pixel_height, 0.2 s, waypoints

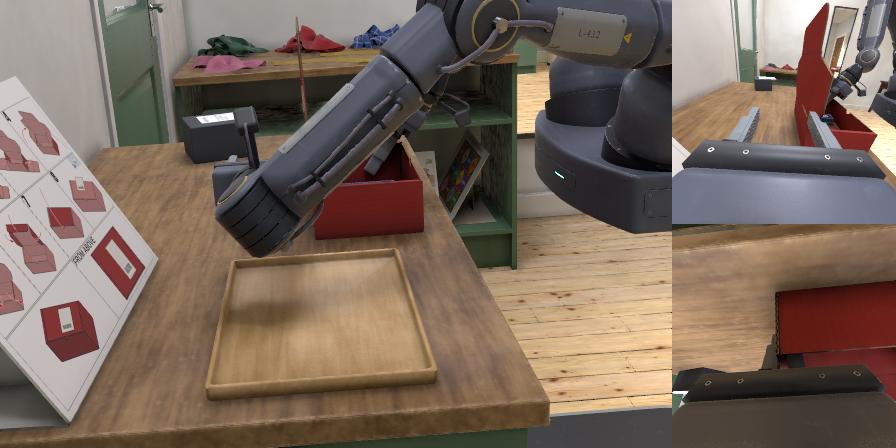R 37 364 1400, -57 82 -3, 4 0 -100, 9. L -110 271 1087, -4 -1 100, 100 0 4, 70. Base. Camera 407, -2 31 95, 100 6 0

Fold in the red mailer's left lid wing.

R372166038500500500492 L272158136500500500500 B500500500
